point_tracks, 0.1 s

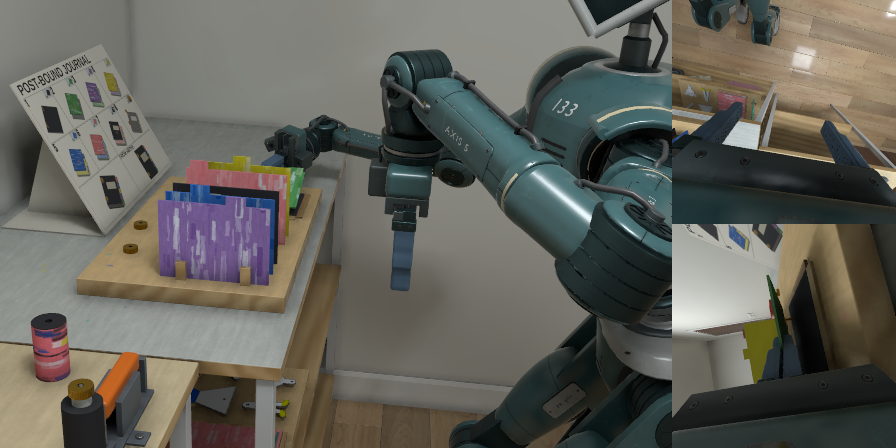R -149 -97 1604, -59 45 -67, -3 82 58, 2. L 78 38 953, -4 92 39, -12 38 -92, 110. Base. Camera 586, 5 -93 -37
0: (296.7, 149.6, 1.684)
1: (258.7, 169.0, 1.598)
2: (259.0, 178.5, 1.611)
10: (410.3, 157.6, 0.907)
11: (399.3, 280.4, 0.894)
12: (404.5, 233.7, 1.013)
base: (0.000, 0.000, 0.000)

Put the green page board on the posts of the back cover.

0: (296.5, 148.6, 1.681)
1: (258.4, 171.4, 1.598)
2: (258.8, 179.7, 1.611)
10: (410.3, 157.5, 0.907)
11: (399.3, 280.4, 0.894)
12: (404.5, 233.7, 1.013)
